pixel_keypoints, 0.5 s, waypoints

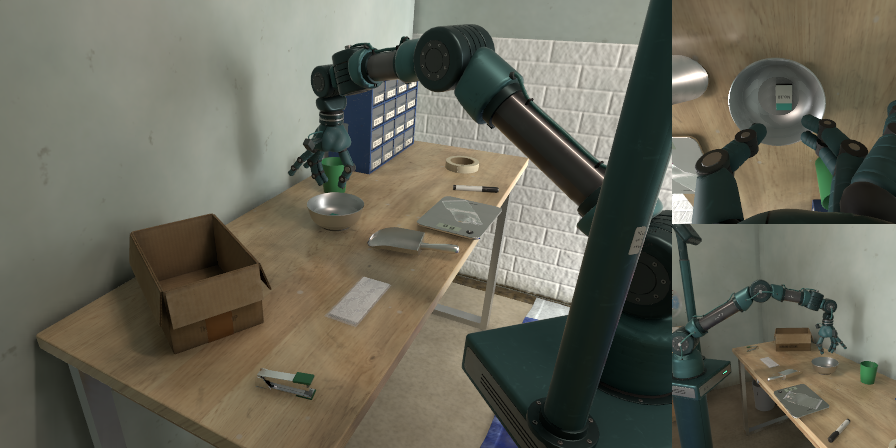R -11 -114 1251, 0 90 44, -85 -24 47, 39, tips 0 -30 144, 35 102 129, 12 27 147, -12 27 147, -35 102 129. Camera 580, 0 -90 -44

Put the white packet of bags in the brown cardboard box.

R495363500511438491478426508t500471504i500483512m500524503r500523503l500486510
